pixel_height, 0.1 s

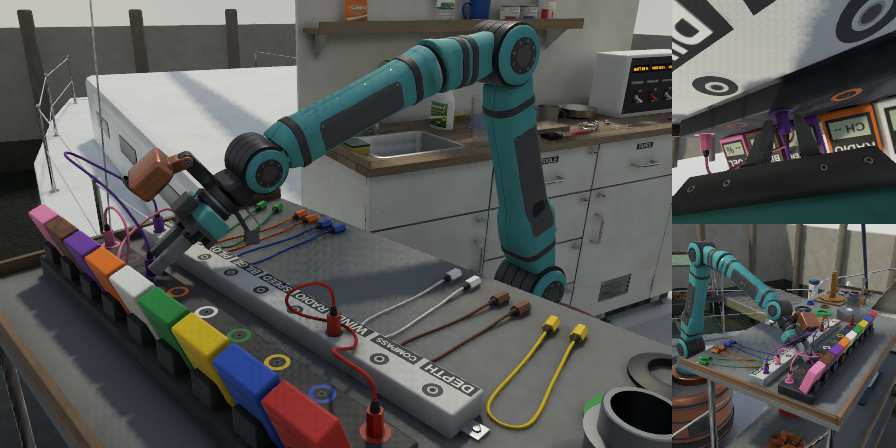R -284 380 792, -70 62 -36, 47 1 -88, 28. Camera 436, 0 37 93, 100 0 0

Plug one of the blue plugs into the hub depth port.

R159255063
